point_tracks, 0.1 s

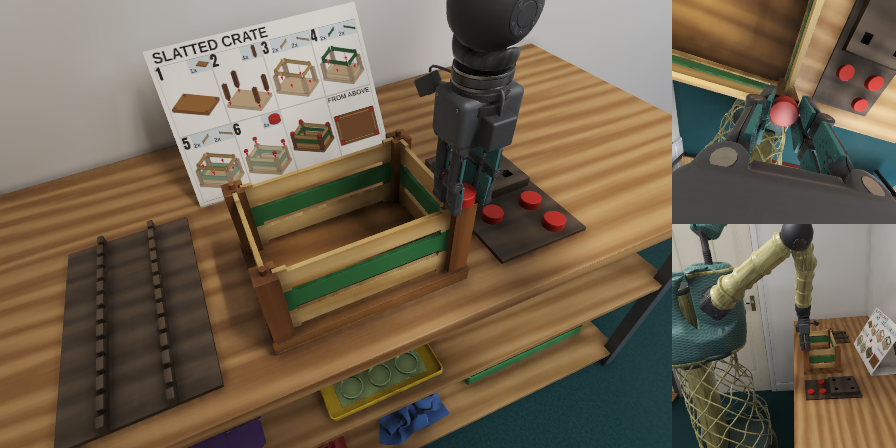R 167 -47 561, 8 70 71, 92 -33 22, 32. Base. Camera 1361, -9 -70 -71
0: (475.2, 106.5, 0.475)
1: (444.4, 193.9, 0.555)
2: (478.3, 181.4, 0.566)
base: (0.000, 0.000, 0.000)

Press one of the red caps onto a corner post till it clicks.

0: (475.4, 107.3, 0.476)
1: (455.1, 190.5, 0.559)
2: (468.0, 185.7, 0.564)
